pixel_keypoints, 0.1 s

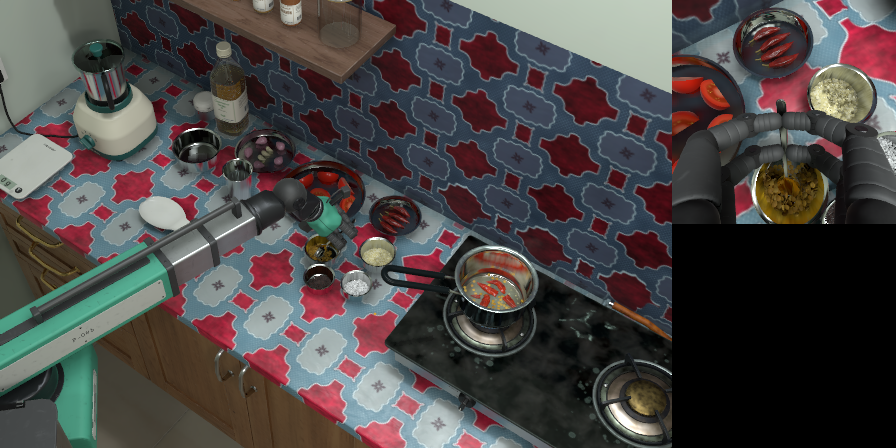R 23 14 2073, 49 31 81, 45 71 -54, 0, tips 18 -9 129, 18 6 129, -18 9 130, -18 -8 131. Camera 2481, 0 -63 -78

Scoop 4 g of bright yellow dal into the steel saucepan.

R481485499505502500510515499t500500500i500499500m500496498r500505497
